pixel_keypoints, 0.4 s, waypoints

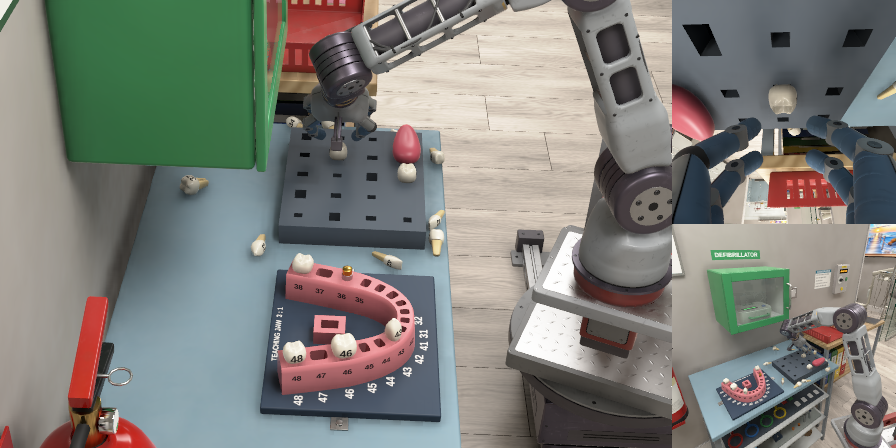R 6 -169 1895, -1 26 97, -100 -4 1, 42, tips 18 -29 147, 18 29 147, -18 29 147, -18 -30 147. Base. Camera 1100, 3 -80 -60

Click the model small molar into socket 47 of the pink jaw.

R504330508517369508486367507t500506500i500494500m500495500r500505500 B500500500
